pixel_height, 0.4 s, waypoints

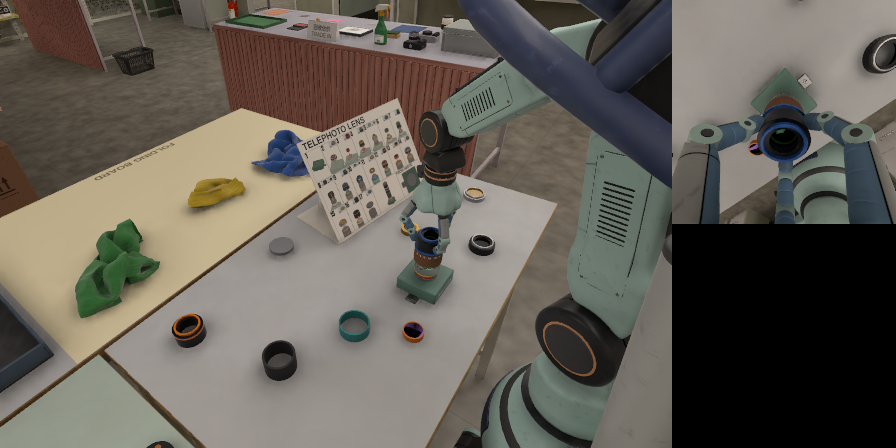R 181 564 658, 0 100 0, 94 0 -34, 49, tips 0 -33 146, 30 15 146, -26 18 145. Base. Camera 701, -2 62 79, 100 4 0

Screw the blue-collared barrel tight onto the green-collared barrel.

R430237138500526500485t500517494i475490489m519484490 B500500500
